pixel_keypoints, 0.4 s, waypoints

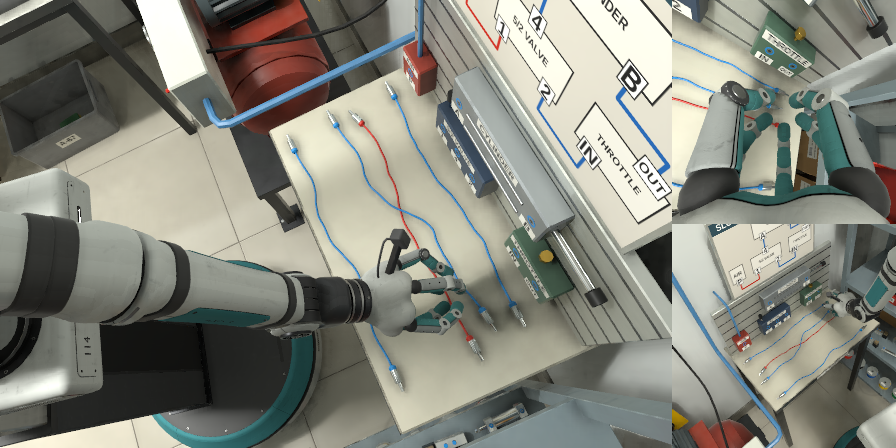R 168 106 710, 89 1 45, 5 99 -13, 35, tips 0 -30 147, 22 -7 147, 14 19 147, -14 19 147, -22 -7 147. Camera 884, -16 -28 -95

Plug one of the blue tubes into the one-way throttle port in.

R570606603628584591628619600t500507500i498500500m499498500r501498500l502500500
